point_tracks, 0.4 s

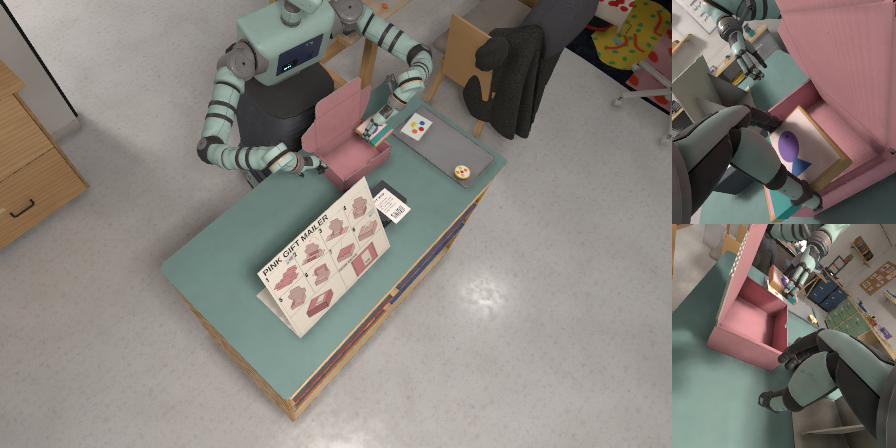R -81 -166 1520, -2 35 94, 94 -31 14, 43, tips 13 12 105, 17 67 105, 3 68 105. L 132 -322 1615, -16 38 91, 67 -63 38, 81, tips 13 13 102, 18 -91 103, 3 -90 105. Base. Camera 2239, 5 -46 -89
0: (308.6, 153.1, 1.407)
1: (300.3, 174.3, 1.515)
2: (318.9, 168.4, 1.524)
3: (0.013, 0.012, 0.105)
4: (0.017, 0.067, 0.105)
5: (0.003, 0.068, 0.105)
10: (382.7, 107.3, 1.506)
11: (383.1, 120.3, 1.634)
12: (364.2, 136.8, 1.596)
13: (0.013, 0.013, 0.102)
14: (0.018, -0.091, 0.103)
15: (0.003, -0.090, 0.105)
base: (0.000, 0.000, 0.000)

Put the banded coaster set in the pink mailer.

0: (308.4, 153.2, 1.407)
1: (300.0, 174.3, 1.515)
2: (318.8, 168.4, 1.524)
3: (0.013, 0.011, 0.105)
4: (0.017, 0.068, 0.105)
10: (363.2, 125.8, 1.520)
11: (365.6, 139.3, 1.646)
12: (345.5, 153.1, 1.610)
13: (0.014, -0.008, 0.107)
14: (0.017, -0.077, 0.107)
15: (0.003, -0.082, 0.106)
